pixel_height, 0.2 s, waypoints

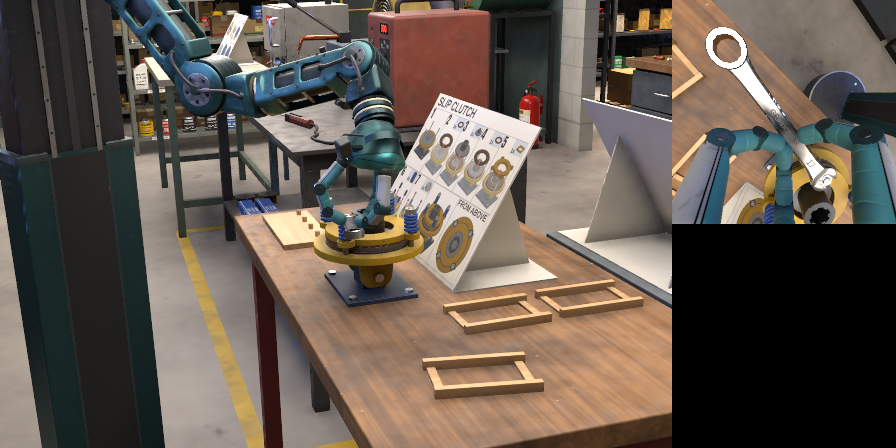R 17 376 1203, -23 97 -12, -49 -1 87, 10, tips 0 -8 135, 22 12 137, -6 3 136. Base. Camera 529, -1 29 96, 100 4 0

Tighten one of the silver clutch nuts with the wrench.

R346228154500517500490t500503498i494497496m506497496 B500500500
